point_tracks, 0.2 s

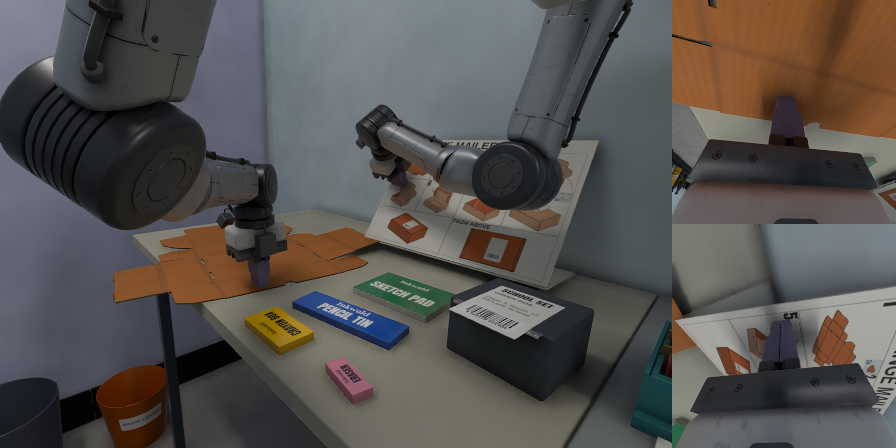R 161 -112 878, 40 59 70, 59 -75 29, 0. L -140 100 633, 2 96 27, 79 -18 58, 0. Base. Camera 260, 1 -97 -23
0: (383.8, 144.3, 0.794)
1: (395.9, 182.2, 0.875)
2: (400.1, 176.6, 0.881)
10: (253.4, 213.8, 0.601)
11: (263.8, 275.7, 0.639)
12: (253.7, 278.6, 0.627)
base: (0.000, 0.000, 0.000)

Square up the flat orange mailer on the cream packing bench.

0: (388.0, 149.4, 0.797)
1: (399.2, 187.4, 0.878)
2: (404.3, 180.4, 0.885)
10: (245.0, 225.1, 0.586)
11: (255.2, 288.6, 0.622)
12: (242.0, 292.1, 0.607)
